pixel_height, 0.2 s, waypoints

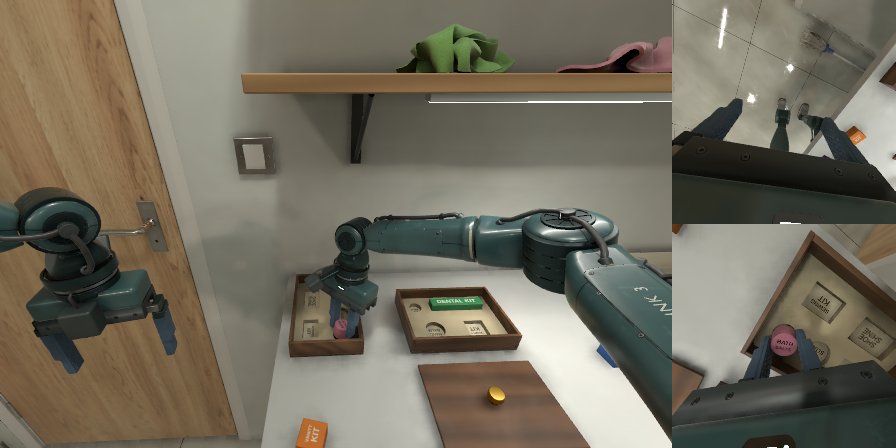R 13 470 437, -11 99 -10, -75 -2 66, 33. L -299 347 275, 0 100 -1, 97 0 24, 110. Base. Camera 509, 0 46 89, 100 0 0

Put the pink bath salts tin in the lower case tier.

R342325038502500498498 L123352162
